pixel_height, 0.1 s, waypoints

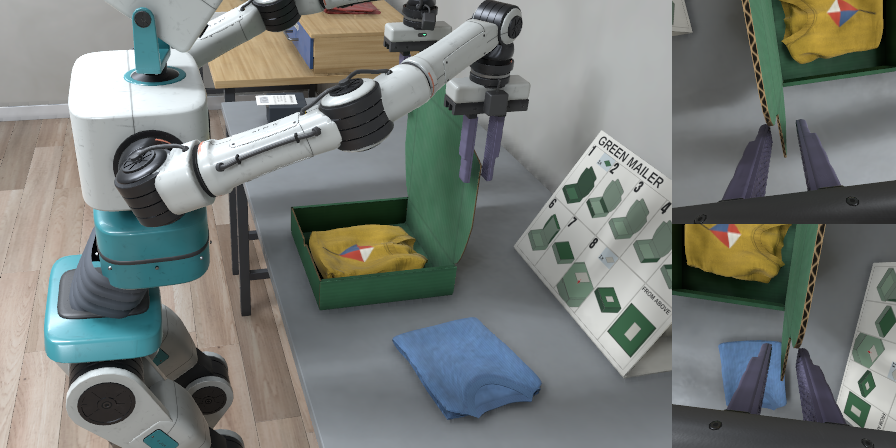R 260 547 1136, 0 100 0, 97 0 23, 30. L 179 547 1468, 0 100 1, -97 0 -24, 30. Base. Camera 824, 2 50 87, 100 -3 0

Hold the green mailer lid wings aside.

R475172277500500501492 L411102277499501500492 B500500500
